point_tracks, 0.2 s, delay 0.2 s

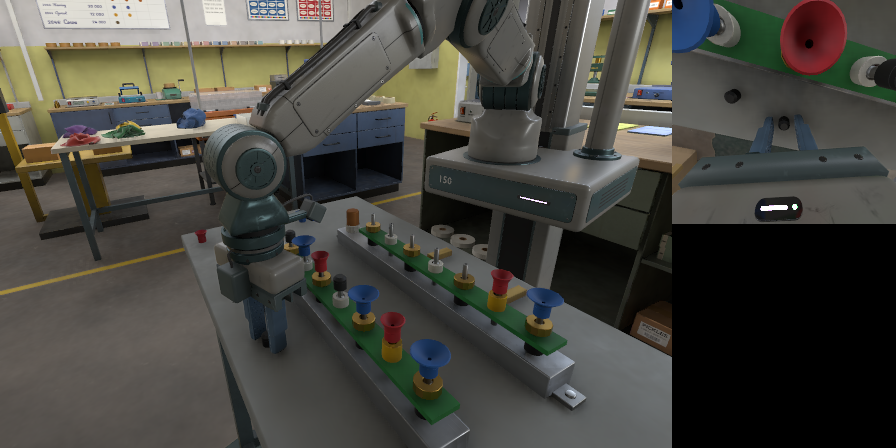R -87 140 470, 3 92 39, 75 24 -62, 29. Base. Camera 326, -4 -92 -40
0: (255.5, 249.5, 0.423)
1: (254.7, 325.5, 0.485)
2: (279.3, 342.0, 0.455)
base: (0.000, 0.000, 0.000)

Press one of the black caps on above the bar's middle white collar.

0: (254.5, 242.5, 0.419)
1: (258.3, 323.1, 0.476)
2: (273.6, 333.1, 0.457)
